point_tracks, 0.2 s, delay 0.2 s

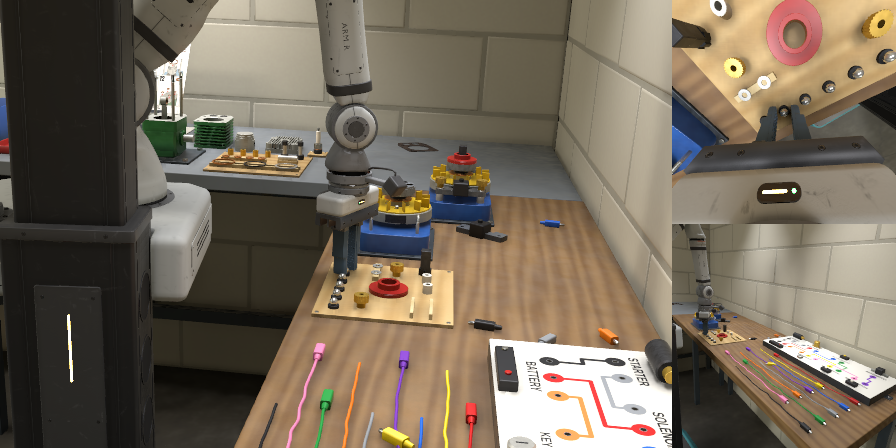R 15 64 1392, -4 96 29, -55 22 -81, 20. Base. Camera 473, 4 -96 -28
0: (347.6, 189.8, 1.357)
1: (351.2, 260.0, 1.408)
2: (337.7, 266.4, 1.376)
base: (0.000, 0.000, 0.000)

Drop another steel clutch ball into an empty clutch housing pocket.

0: (347.7, 190.1, 1.357)
1: (349.5, 261.1, 1.403)
2: (339.7, 265.8, 1.380)
